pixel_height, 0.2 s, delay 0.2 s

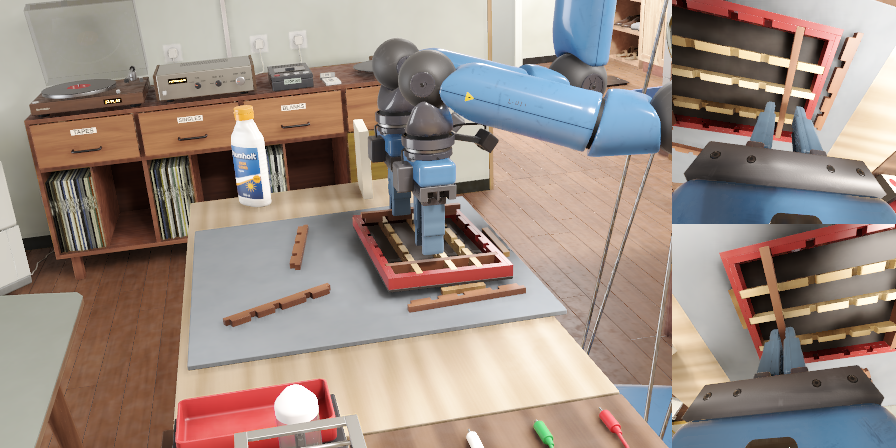R 65 439 1167, -4 100 -3, 17 -2 -99, 8. L 93 432 1002, -3 100 -3, 16 -2 -99, 27. Base. Camera 499, -3 37 93, 100 8 0

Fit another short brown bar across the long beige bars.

R399206058500500500492 L428240068 B500500500
